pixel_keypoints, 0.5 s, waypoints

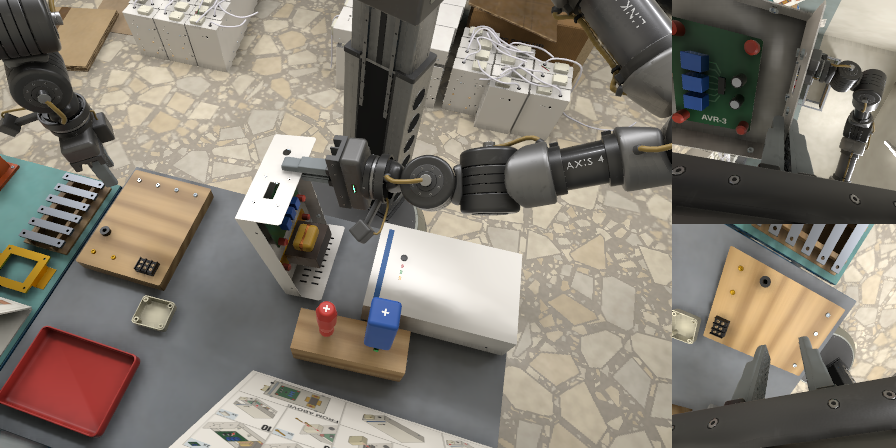R -405 -94 775, 0 51 86, -40 -79 47, 34. L -67 -86 666, -94 -15 31, -18 -55 -82, 3. Base. Camera 794, 0 -51 -86

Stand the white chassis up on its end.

R237349500 L563458526485424498485434494 B500500500
